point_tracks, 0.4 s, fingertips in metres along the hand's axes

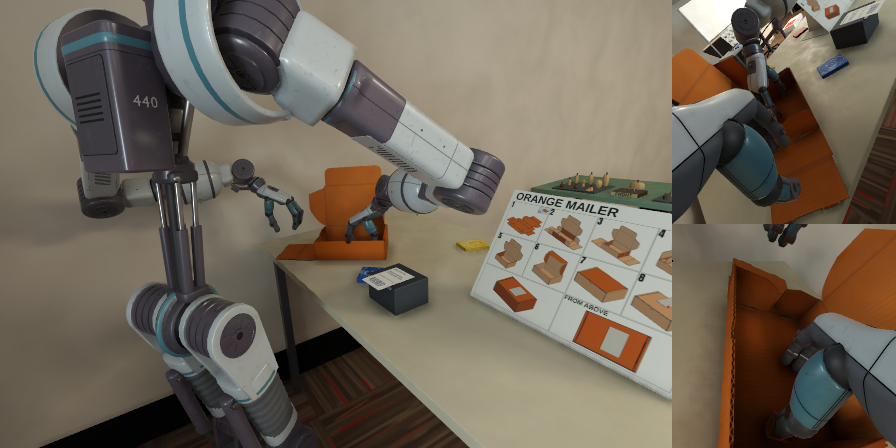R 101 83 1271, 9 95 31, -76 -13 63, 77, tips 21 8 153, 30 104 154, 6 105 154. L -188 7 1278, 20 93 30, -97 15 18, 49, tips 22 -23 153, 30 -93 155, 6 -93 155. Base. Camera 481, -9 -95 -29
0: (359.9, 214.5, 1.234)
1: (372.9, 247.6, 1.241)
2: (351.8, 243.0, 1.302)
3 thumb: (0.021, 0.008, 0.153)
4 index: (0.030, 0.104, 0.154)
5 middle: (0.006, 0.105, 0.154)
10: (276.7, 194.1, 1.243)
11: (276.1, 226.3, 1.284)
12: (293.6, 223.4, 1.272)
13 thumb: (0.022, -0.023, 0.153)
14 index: (0.030, -0.093, 0.155)
15 middle: (0.006, -0.093, 0.155)
base: (0.000, 0.000, 0.000)

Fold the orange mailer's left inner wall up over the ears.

0: (360.5, 220.2, 1.238)
1: (373.3, 253.1, 1.245)
2: (352.8, 248.6, 1.304)
3 thumb: (0.021, 0.012, 0.153)
4 index: (0.030, 0.105, 0.155)
5 middle: (0.006, 0.105, 0.155)
10: (275.8, 194.8, 1.254)
11: (275.9, 226.6, 1.298)
12: (292.3, 224.4, 1.275)
13 thumb: (0.021, -0.024, 0.154)
